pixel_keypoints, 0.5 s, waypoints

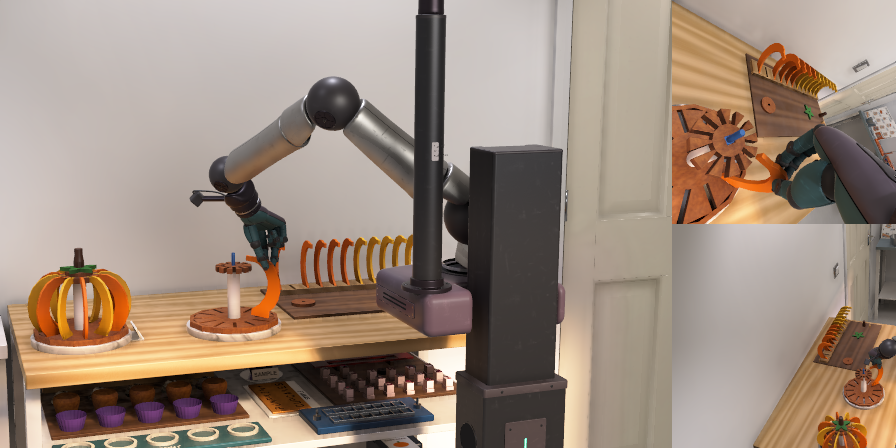R -151 85 2393, 20 98 8, 40 -15 91, 3, tips 14 38 125, 24 55 126, 6 57 125, -10 41 62, -21 40 56. Base. Camera 637, 0 -99 -17

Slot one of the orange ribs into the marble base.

R419479500428561502432558499t501505498i499497499m500498499r500500500l500500500 B500500500
